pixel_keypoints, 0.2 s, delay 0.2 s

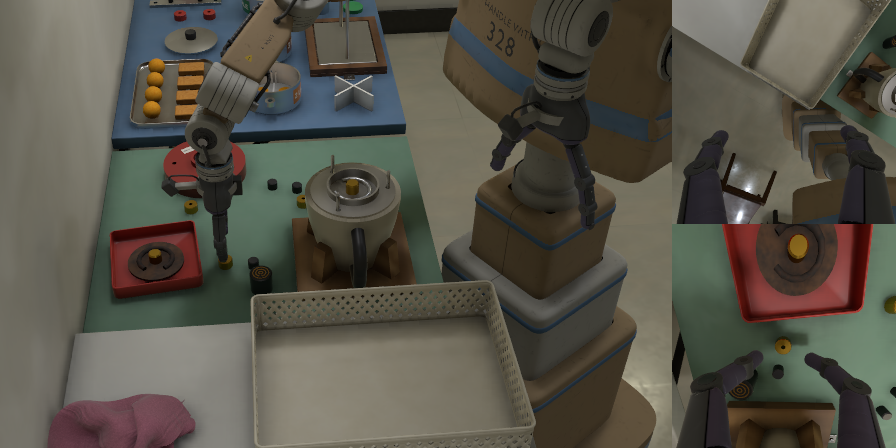R -192 28 1577, 0 76 65, -8 -65 76, 48, tips 0 -32 146, 0 32 147. L 257 -44 1162, 0 76 65, -63 -51 59, 126, tips 0 75 146, 0 -74 147. Base. Camera 1103, 0 -76 -65

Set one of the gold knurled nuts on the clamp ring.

R382462511388559514388527508t500508500i500493500 L717326500661406500748490500 B500500500
